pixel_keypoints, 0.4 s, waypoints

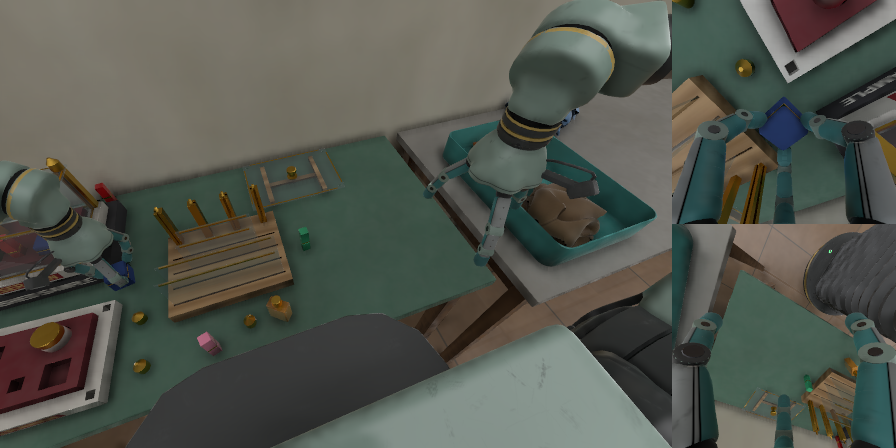R 224 -14 469, 0 62 78, -94 27 -21, 142, tips 0 -82 147, 71 41 147, -71 41 147. L -468 98 618, 0 61 79, -96 22 -17, 44, tips 0 30 146, 27 -15 146, -27 -15 146. Base. Camera 634, 0 -62 -79

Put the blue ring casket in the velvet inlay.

R672396498677466499594506499t500500500i500500500m500500500 L132637205182677264214672251t500487495i482508493m519510492
